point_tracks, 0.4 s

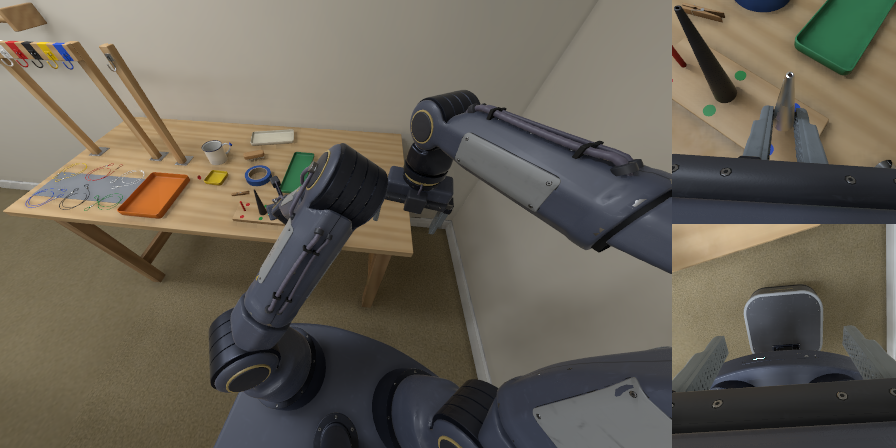R 149 -7 487, 0 60 80, 96 24 -18, 110. L -189 -64 803, -29 -14 95, 92 -30 24, 19. Camera 674, 0 -61 -80
0: (420.1, 177.6, 0.392)
1: (373.8, 213.0, 0.499)
2: (434.1, 227.0, 0.476)
10: (285.0, 207.6, 0.689)
11: (287.7, 203.6, 0.808)
12: (277.0, 206.7, 0.798)

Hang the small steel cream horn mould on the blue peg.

0: (457.5, 185.0, 0.380)
1: (402.1, 219.8, 0.487)
2: (465.4, 234.3, 0.464)
10: (287.0, 214.6, 0.716)
11: (286.9, 210.5, 0.832)
12: (281.5, 212.1, 0.827)
